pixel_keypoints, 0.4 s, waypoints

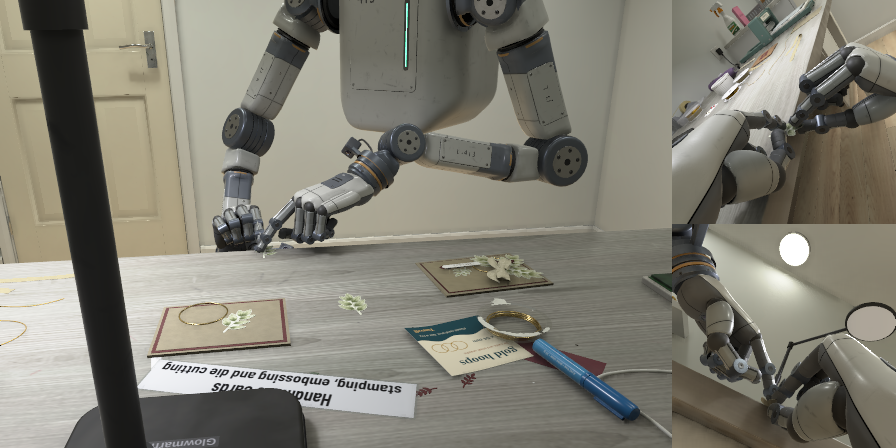R -114 30 835, 35 30 -89, -1 -95 -32, 0, tips 15 38 124, 17 52 125, 6 43 75, -10 41 66, -21 39 60. L -49 46 829, -28 95 16, 82 15 56, 0, tips 33 -78 95, 29 -110 122, 6 -41 64, -10 -38 59, -22 -37 55. Camera 296, -2 -95 -32

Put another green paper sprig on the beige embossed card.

R406479492423528495422511494t500506498i501492498m500500497r500500497l500500497 L502408449485531454473528454t500500500i500502501m500500500r500500500l500500501
